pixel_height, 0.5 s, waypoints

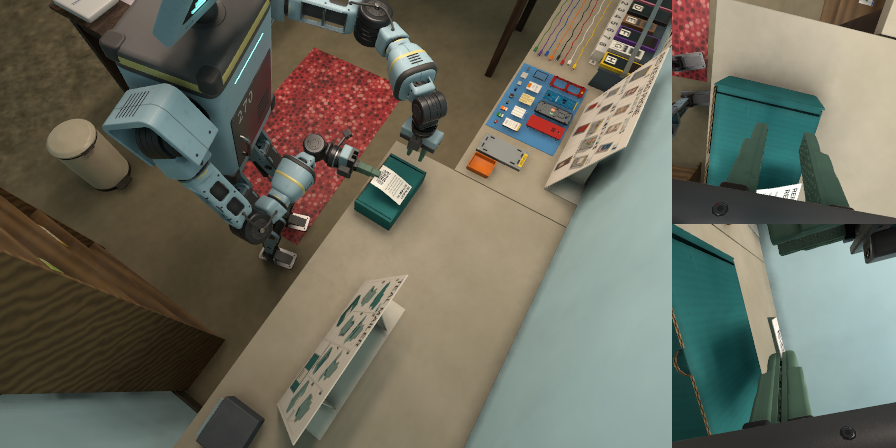R 98 990 600, 91 13 -38, 11 -99 -7, 0. L 221 973 660, 0 100 0, 82 0 -57, 30. Base. Camera 1120, -2 92 40, 100 3 0

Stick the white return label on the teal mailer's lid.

R373180084521501528499 L401175119 B500500500
